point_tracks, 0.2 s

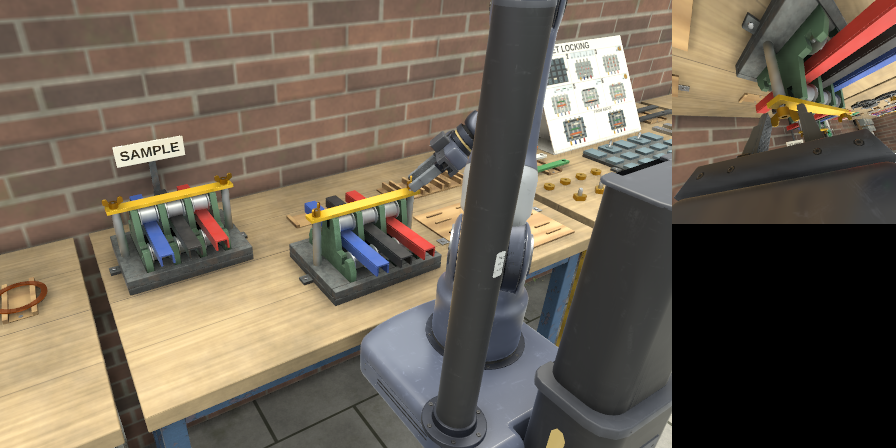R 173 -94 1105, -71 57 41, -11 48 -87, 39. Base. Camera 633, 0 -87 -50
0: (458.7, 144.8, 1.056)
1: (413.9, 174.4, 1.130)
2: (414.6, 185.5, 1.079)
base: (0.000, 0.000, 0.000)

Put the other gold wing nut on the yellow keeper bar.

0: (458.5, 145.3, 1.056)
1: (413.7, 173.7, 1.137)
2: (414.6, 187.2, 1.074)
